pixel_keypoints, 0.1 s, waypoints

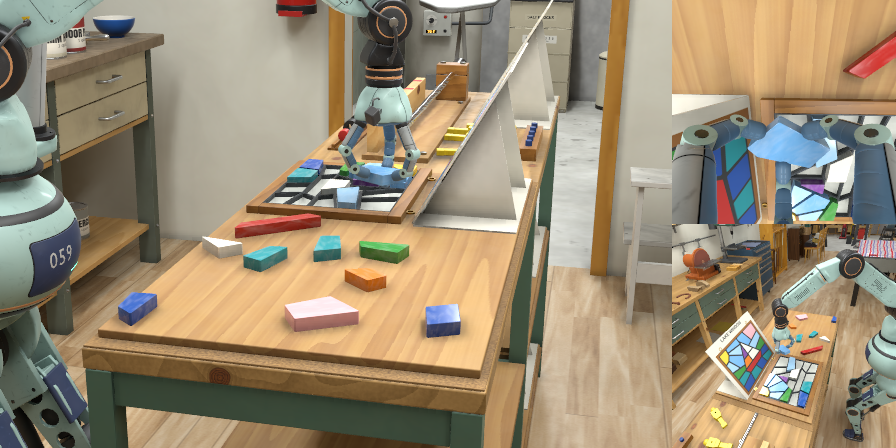R 76 -79 1703, 0 96 28, -73 -19 66, 44, tips 0 -30 135, 26 14 133, -27 14 133. Base. Camera 519, 0 -95 -30

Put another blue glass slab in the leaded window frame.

R544312521557421526531416514t500510496i484493492m516491491 B499500500
